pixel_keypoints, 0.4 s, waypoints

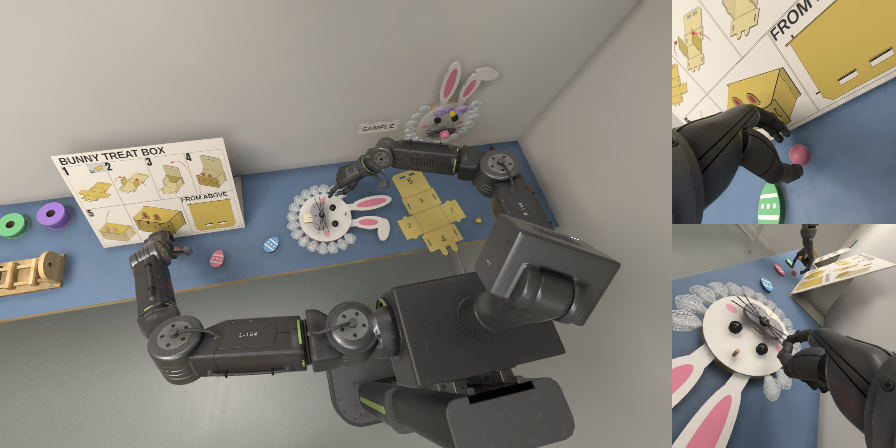R 31 -105 1092, -6 40 91, -99 11 -11, 0, tips 28 66 79, 24 92 102, 5 34 54, -9 31 49, -19 31 46. L -487 72 1010, -6 40 91, 44 83 -33, 40, tips 13 -13 104, 20 -65 106, 5 -65 105, -8 -34 56, -18 -33 50. Base. Camera 1019, 7 -40 -91

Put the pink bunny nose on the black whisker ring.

R512420500t500501500i500501500m500500501r500500500l500500500 L323516523343552518337524521t500500500i500500500m500500500r500499500l500500500 B500500500
